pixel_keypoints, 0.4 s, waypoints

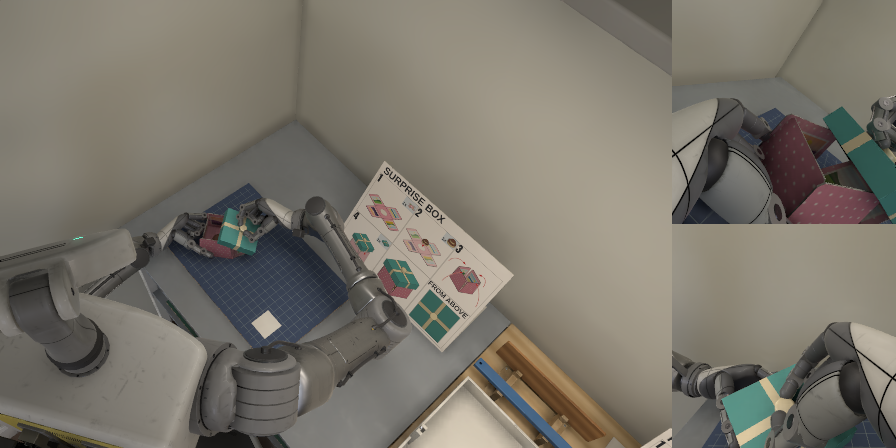R -245 14 1465, -80 51 30, -49 -86 15, 5, tips 17 36 122, 19 65 123, 7 49 68, -11 47 60. L -335 34 1523, 88 30 37, -7 85 -52, 60, tips 10 1 135, 20 -103 136, 7 -48 68, -11 -47 60. Base. Camera 1393, 10 -50 -86

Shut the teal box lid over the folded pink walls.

R422458484394504493391496494t501511495i502489495m500500500r500500500 L333499501375534503379503498t492484501i499514502m500500500r500500500 B500500500
